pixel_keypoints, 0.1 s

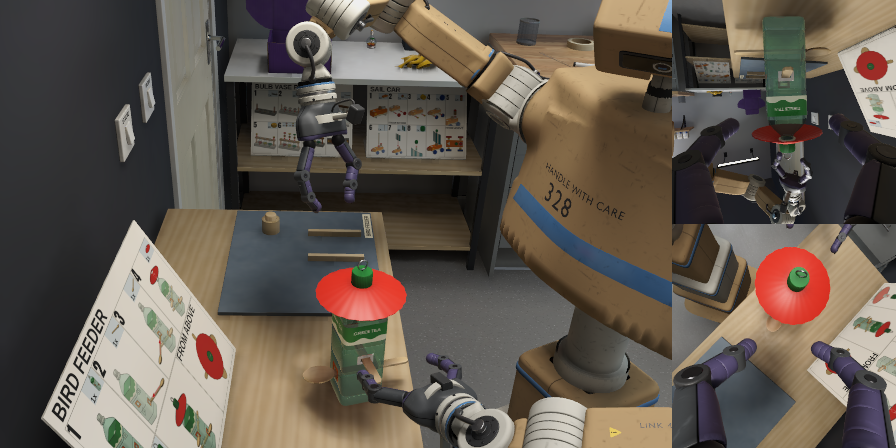R -5 -40 1080, 15 98 15, -72 21 -66, 54, tips 0 -35 146, 0 35 147. L 90 203 965, -36 -18 91, -93 16 -34, 90, tips 0 54 146, 0 -53 146. Base. Camera 812, 3 -87 -50

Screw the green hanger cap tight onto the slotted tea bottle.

R482344503512451504476465501i500501500 L607772494530731496597705494t500500500i500500500 B500500500
